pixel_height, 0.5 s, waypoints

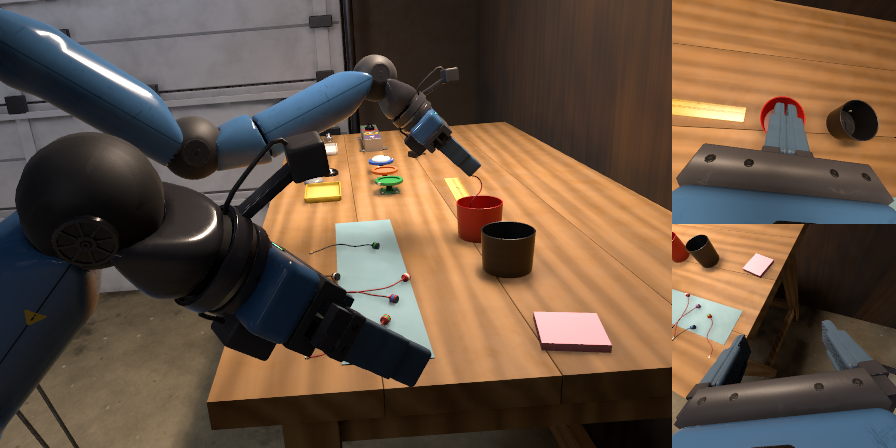R 7 225 384, 67 64 38, 50 0 -87, 94. L 214 248 958, 70 71 -6, -8 0 -100, 3. Camera 377, -3 33 94, 100 8 0

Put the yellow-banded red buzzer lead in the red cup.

R367331152 L482210047502500520497
